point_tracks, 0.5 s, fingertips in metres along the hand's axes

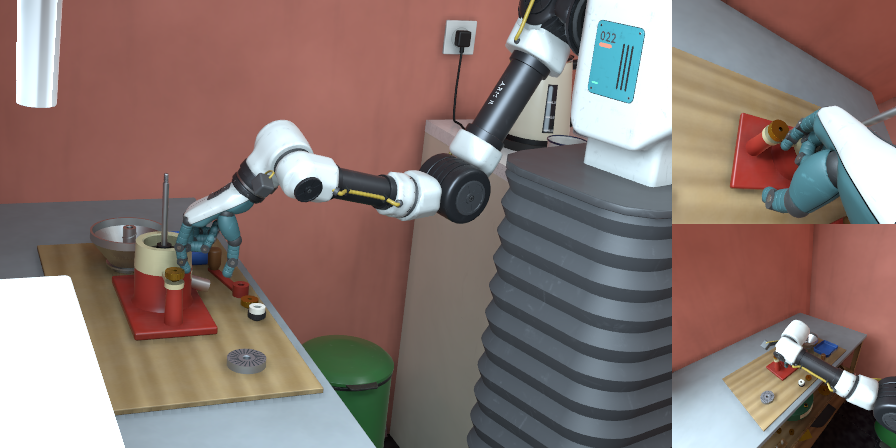R -201 67 1574, -9 94 33, -100 -10 0, 31, tips 15 14 125, 15 77 126, 7 43 74, -10 40 66, -21 39 60. Base. Camera 714, 8 -94 -33
0: (208.9, 192.4, 1.534)
1: (221.5, 267.7, 1.574)
2: (188.5, 264.5, 1.574)
3 thumb: (0.015, 0.014, 0.125)
4 index: (0.015, 0.077, 0.126)
5 middle: (0.007, 0.043, 0.074)
6 ring: (-0.010, 0.040, 0.066)
7 little: (-0.021, 0.039, 0.060)
base: (0.000, 0.000, 0.000)

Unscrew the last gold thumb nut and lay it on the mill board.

0: (176.0, 194.4, 1.522)
1: (189.9, 270.4, 1.561)
2: (155.9, 267.0, 1.562)
3 thumb: (0.015, 0.013, 0.125)
4 index: (0.015, 0.080, 0.125)
7 little: (-0.022, 0.039, 0.059)
base: (0.000, 0.000, 0.001)
